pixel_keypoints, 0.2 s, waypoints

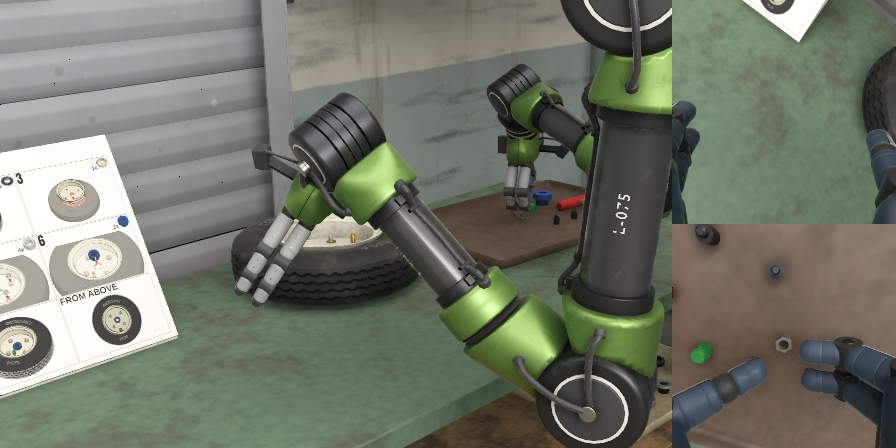R 342 -30 1699, 4 96 29, -40 28 -87, 22, tips 0 -20 129, 12 19 131, -12 19 131. L -67 39 1108, -42 69 59, 36 -47 81, 126, tips 0 75 146, 12 -74 146, -12 -74 146. Base. Camera 505, -4 -96 -29

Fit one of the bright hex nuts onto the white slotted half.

R686401504688490505683501502t500500500i500501500m500501500 L484441500467504500417595500t500499500i500500500m500500500 B500500500
